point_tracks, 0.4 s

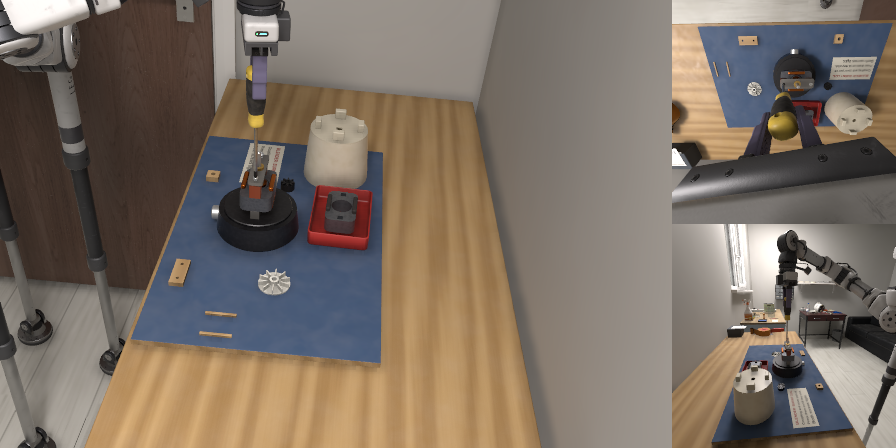R -120 -214 1090, -8 79 61, -16 -62 77, 32. Base. Camera 827, 8 -79 -61
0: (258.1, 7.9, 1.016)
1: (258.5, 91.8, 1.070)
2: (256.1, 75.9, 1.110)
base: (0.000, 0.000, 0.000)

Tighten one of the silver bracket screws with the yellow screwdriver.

0: (258.6, 10.4, 1.017)
1: (246.6, 89.8, 1.078)
2: (267.7, 82.4, 1.103)
